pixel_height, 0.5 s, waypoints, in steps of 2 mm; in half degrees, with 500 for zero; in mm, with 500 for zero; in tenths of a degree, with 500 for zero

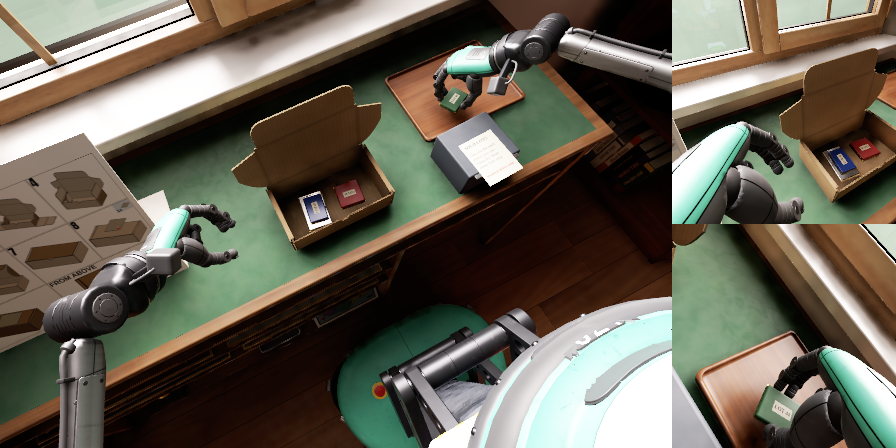R 223 651 539, 1 100 0, -80 0 60, 35, tips 15 20 124, 24 70 125, 7 70 125, -9 40 59, -21 40 54. L -194 531 184, 51 85 16, 29 0 -96, 33, tips 15 -22 124, 24 -71 125, 6 -71 125, -10 -40 66, -21 -40 59. Base. Camera 1476, -4 93 36, 100 5 0

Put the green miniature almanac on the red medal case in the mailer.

R455088433500500500485t502517497i499491498m500491497r499501498l500501497 L226238473500500500499t500500500i500500500m500500500r500500500l500500500 B500500500
